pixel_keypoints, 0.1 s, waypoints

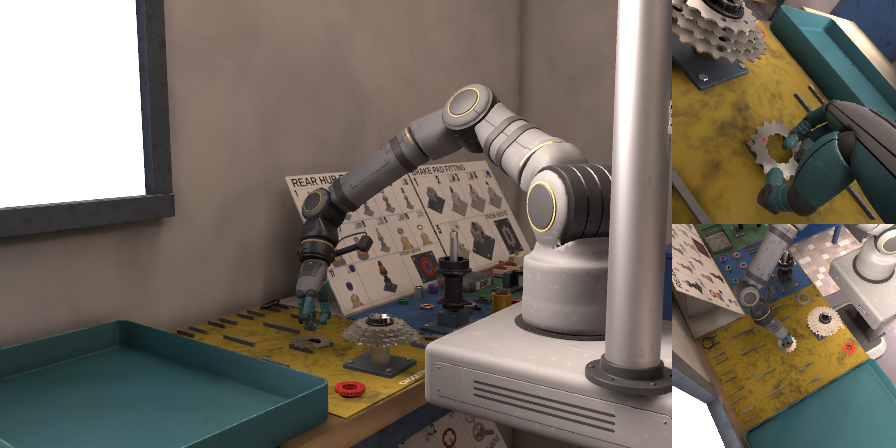R -30 175 1115, 13 99 10, -42 14 -90, 13, tips 14 21 90, 14 57 92, 5 37 62. Camera 1147, -1 -99 -13

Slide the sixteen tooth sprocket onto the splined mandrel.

R472550499487650501476660497t500500500i500500500m500500500
